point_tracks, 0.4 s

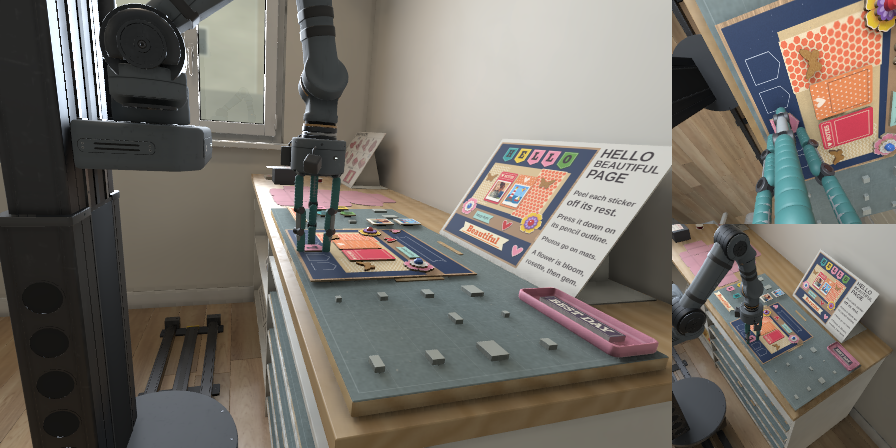R -45 36 706, -7 97 23, 77 -9 63, 41. Base. Camera 251, 7 -97 -25
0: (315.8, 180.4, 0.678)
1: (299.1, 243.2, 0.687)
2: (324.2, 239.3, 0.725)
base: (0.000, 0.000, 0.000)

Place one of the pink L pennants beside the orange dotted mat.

0: (315.8, 181.4, 0.677)
1: (296.0, 244.8, 0.683)
2: (327.2, 239.6, 0.730)
